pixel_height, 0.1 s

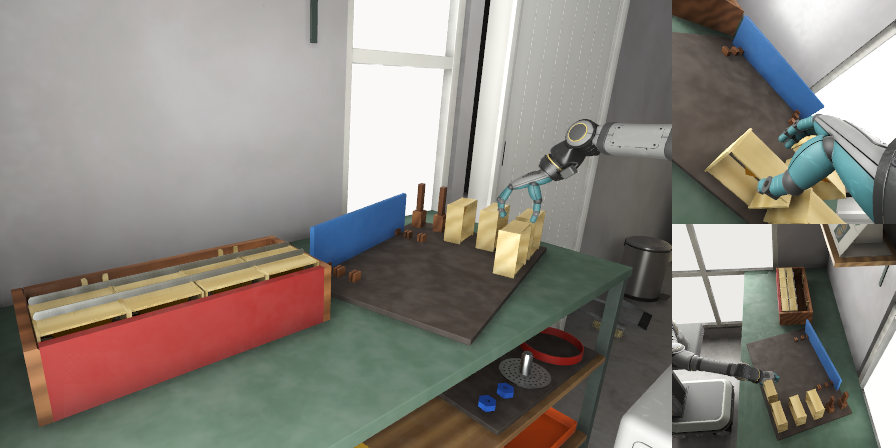R 431 279 994, -2 100 0, -81 -1 59, 54, tips 13 6 105, 20 73 105, 6 73 105. Base. Camera 428, 1 30 95, 100 -2 0

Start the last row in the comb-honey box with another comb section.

R516214149500500500501t500500500i500500500m500500500 B500499500
